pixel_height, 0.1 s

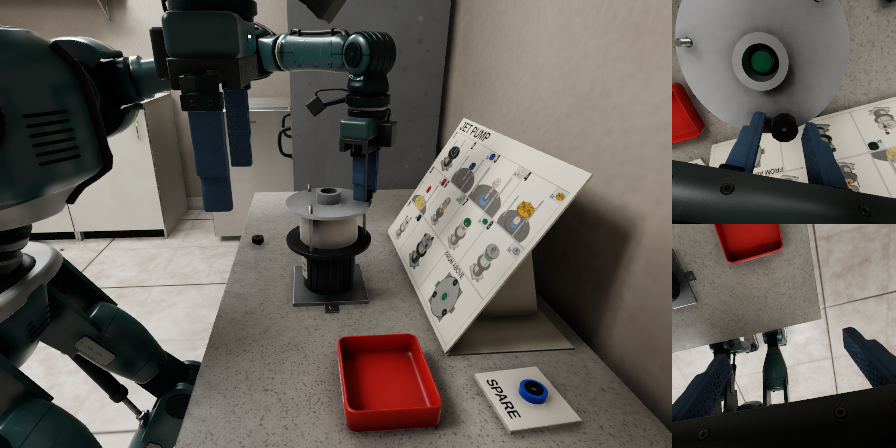R -91 100 345, 0 100 1, 7 1 -100, 110. L 50 219 653, 0 100 0, 43 0 90, 37. Base. Camera 404, 0 40 92, 100 0 0

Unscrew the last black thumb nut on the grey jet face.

R230170304500500500500 L365189182500500500500 B500500500
